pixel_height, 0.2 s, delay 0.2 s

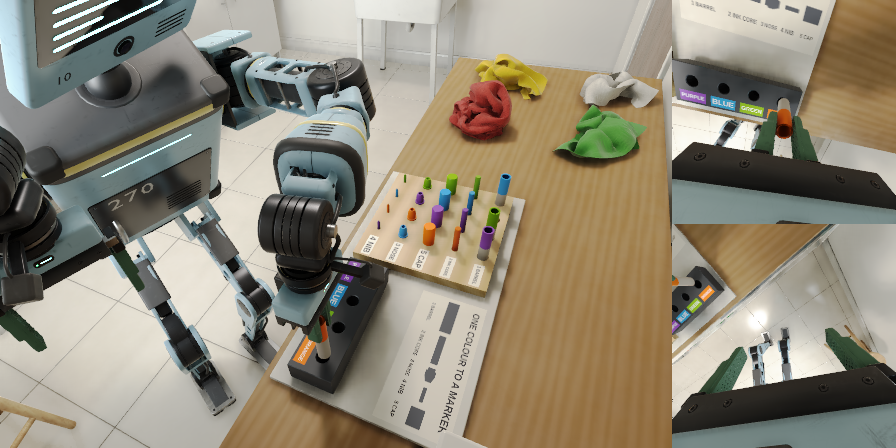R -336 412 303, 0 100 0, -75 0 -66, 110. L -73 551 352, 1 100 0, -42 0 -91, 20. Base. Camera 702, -6 70 71, 100 9 0

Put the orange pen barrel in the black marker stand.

R087307290 L317324148500500500480 B500500500
